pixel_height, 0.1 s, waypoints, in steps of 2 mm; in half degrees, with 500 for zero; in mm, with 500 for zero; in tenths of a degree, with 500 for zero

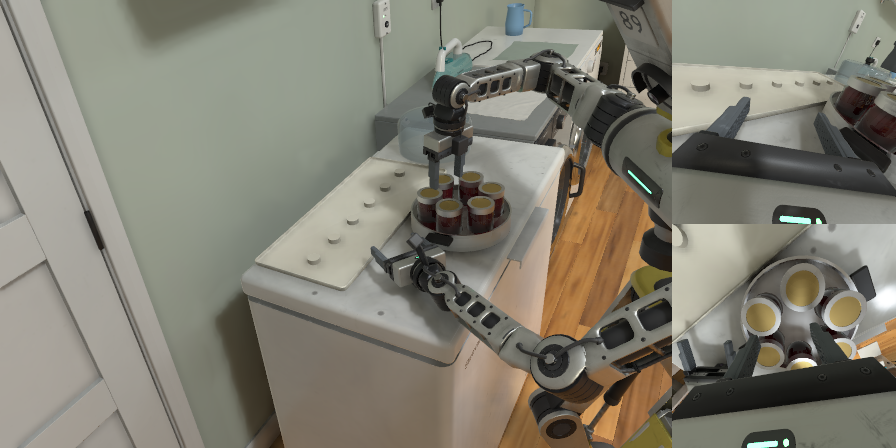R 191 635 1153, -4 100 4, 79 0 61, 70. L 57 722 1022, -39 9 92, 92 0 40, 90. Base. Camera 1619, -6 54 84, 99 10 0

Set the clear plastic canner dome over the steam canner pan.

R439135503515512510482 L394244449500500500500 B500500500
